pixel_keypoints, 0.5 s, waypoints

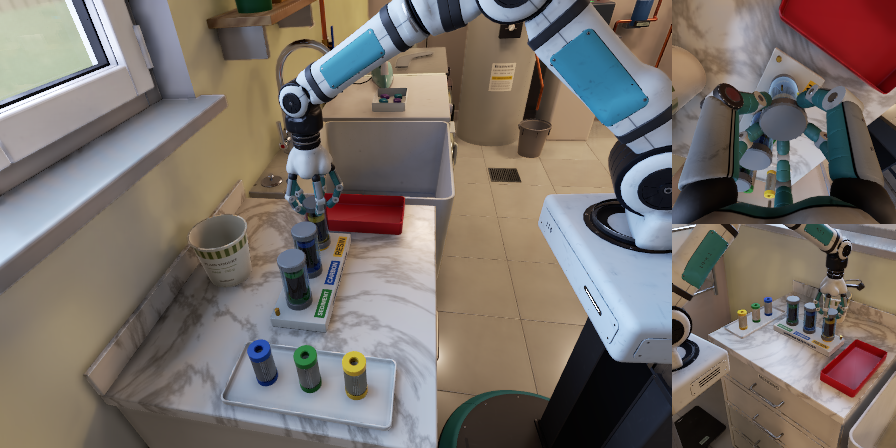R -50 -50 907, 8 81 59, 81 29 -50, 54, tips 0 -37 146, 35 -11 147, 19 29 147, -21 27 146, -34 -10 147. Base. Camera 650, -8 -81 -59

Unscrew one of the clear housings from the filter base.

R472398499472454512484478485t500497499i503499500m503503500r499503499l498500499 B500500500
